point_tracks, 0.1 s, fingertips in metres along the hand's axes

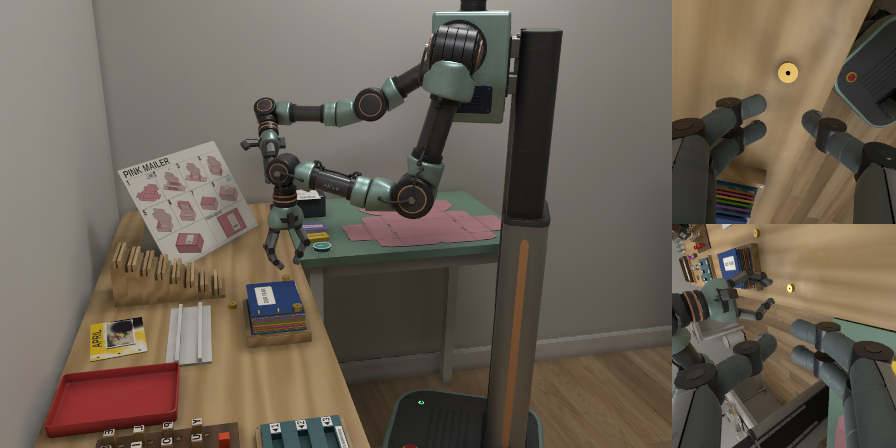R -178 -135 1761, 13 85 -52, -9 53 84, 10, tips 0 -14 146, 12 13 146, -12 13 146. L -121 91 1572, 1 94 33, 90 -16 40, 27, tips 0 23 145, 12 -22 147, -12 -22 147. Base. Camera 668, -1 -94 -33
0: (268.5, 141.7, 1.824)
1: (271.5, 171.6, 1.748)
2: (271.4, 178.1, 1.774)
3 thumb: (0.000, -0.014, 0.146)
4 index: (0.012, 0.013, 0.146)
5 middle: (-0.012, 0.013, 0.146)
10: (284.6, 214.0, 1.532)
11: (295.4, 257.7, 1.581)
12: (277.7, 261.1, 1.562)
13 thumb: (0.000, 0.023, 0.145)
14 index: (0.012, -0.022, 0.147)
15 middle: (-0.012, -0.022, 0.147)
base: (0.000, 0.000, 0.000)

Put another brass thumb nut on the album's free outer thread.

0: (268.5, 141.7, 1.823)
1: (271.5, 171.7, 1.748)
2: (271.5, 178.1, 1.774)
10: (284.4, 216.2, 1.560)
11: (294.1, 258.7, 1.612)
12: (277.7, 262.6, 1.588)
